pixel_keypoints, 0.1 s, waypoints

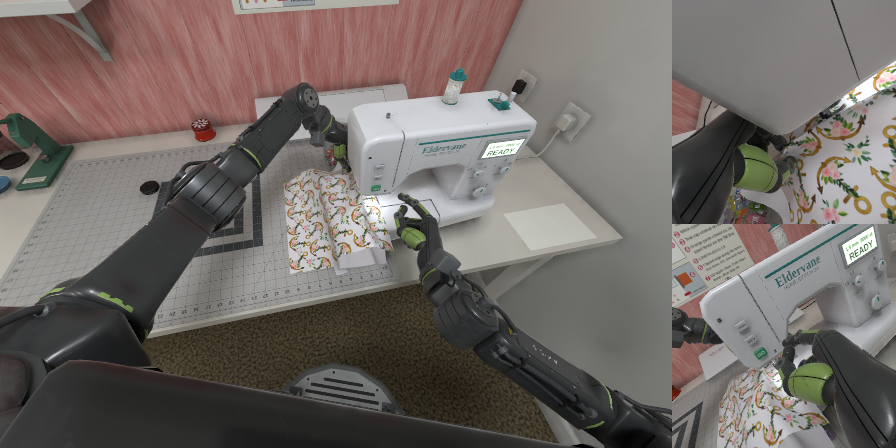R 104 -2 523, -70 -26 67, 61 -71 35, 0, tips 32 78 95, 29 110 122, 5 40 64, -10 37 59, -22 37 55. L 37 -156 717, 5 58 81, -98 19 -8, 0, tips 19 -45 122, 18 -59 124, 6 -45 62, -10 -43 56, -22 -42 51. Base. Head 8 53. Camera 579, 0 -60 -80

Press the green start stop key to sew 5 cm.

R598523504538500501544490501t500500500i500500500m500500500r500500500l500500500 L512358499509416499516414499t499483492i502519492m500501501r500500500l501501501 B500500500 E499500
